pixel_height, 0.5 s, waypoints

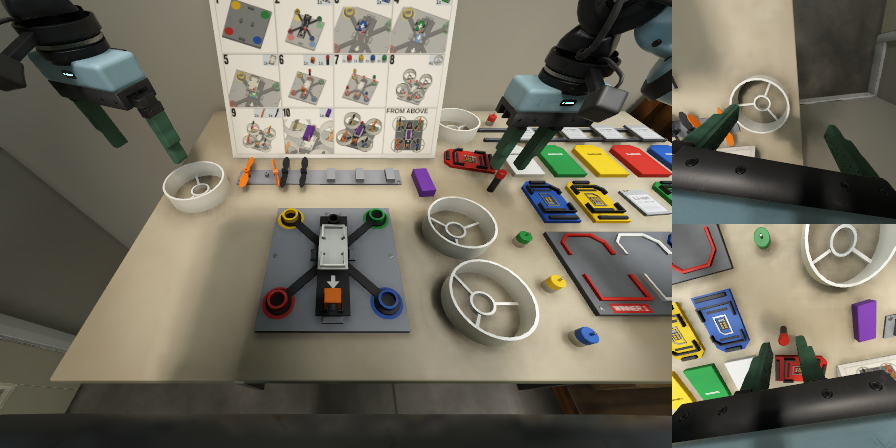R 288 251 329, -1 100 0, -100 -1 0, 31. L -290 216 322, 0 100 0, -94 0 34, 110. Base. Head 0 52. Camera 318, 0 79 62, 100 0 0

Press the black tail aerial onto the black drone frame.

R501172042500500500500 L145144101
